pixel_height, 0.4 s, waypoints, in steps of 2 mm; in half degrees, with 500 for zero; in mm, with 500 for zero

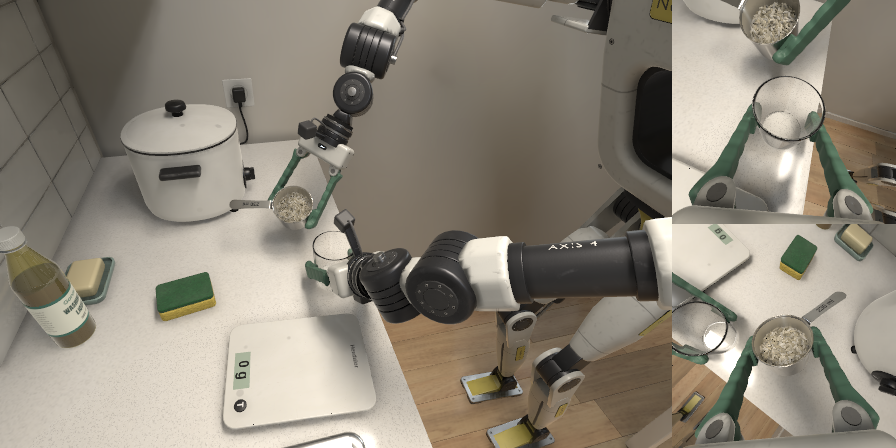R -77 462 599, -46 80 -37, -84 -26 48, 76. L 5 520 506, -32 60 73, 92 0 40, 74. Camera 1471, 1 64 77, 100 -2 0

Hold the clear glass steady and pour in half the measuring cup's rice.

R294211509504466497479 L333263475500500500490
